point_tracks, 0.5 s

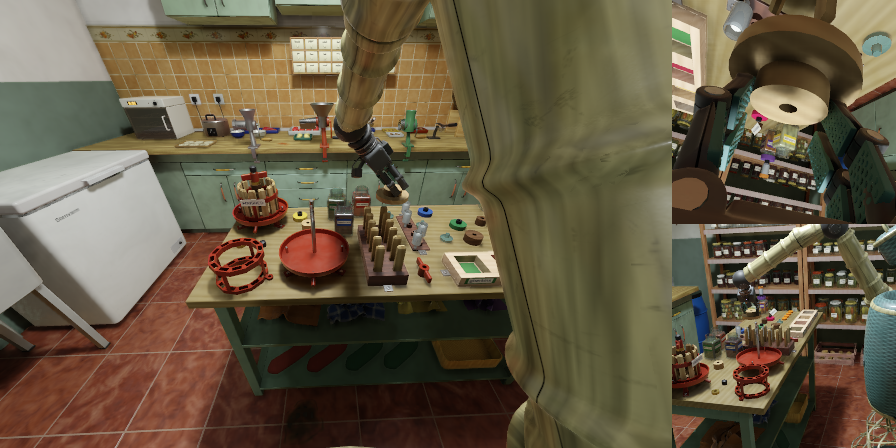R 182 -127 699, 63 56 53, -21 -54 82, 56. Base. Head -9 33. Camera 488, 0 -84 -54
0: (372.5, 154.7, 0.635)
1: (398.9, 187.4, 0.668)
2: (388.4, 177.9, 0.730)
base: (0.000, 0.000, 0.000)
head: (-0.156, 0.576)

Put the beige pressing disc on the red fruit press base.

0: (334.6, 143.3, 0.564)
1: (365.2, 180.0, 0.601)
2: (358.2, 171.8, 0.654)
